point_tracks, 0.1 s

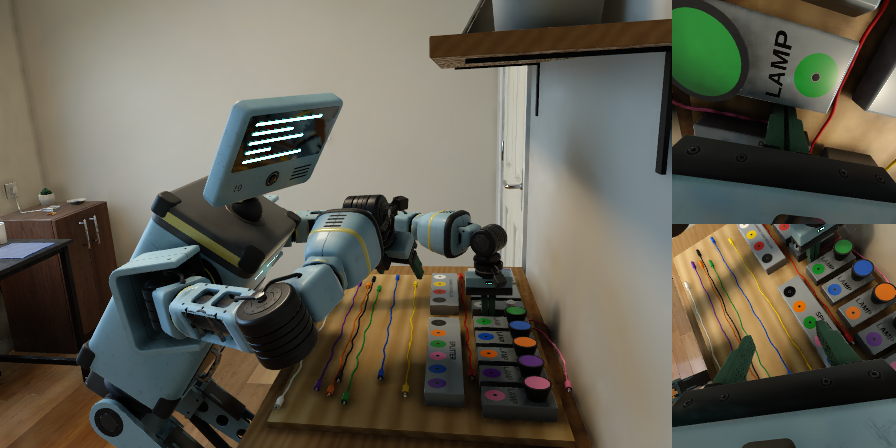R 135 97 1175, 38 56 74, 86 8 -51, 77. L 384 240 1405, 6 97 25, -98 1 19, 3. Base. Camera 631, -6 -97 -25
0: (380.4, 238.5, 1.086)
1: (378.0, 266.4, 1.199)
2: (420.4, 271.9, 1.150)
10: (487.4, 273.3, 1.376)
11: (482.5, 318.1, 1.407)
12: (491.7, 318.3, 1.403)
base: (0.000, 0.000, 0.000)

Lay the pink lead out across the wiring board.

0: (381.0, 238.5, 1.086)
1: (384.2, 267.1, 1.192)
2: (414.8, 271.2, 1.157)
10: (487.6, 273.7, 1.376)
11: (483.3, 318.5, 1.407)
12: (491.4, 318.7, 1.404)
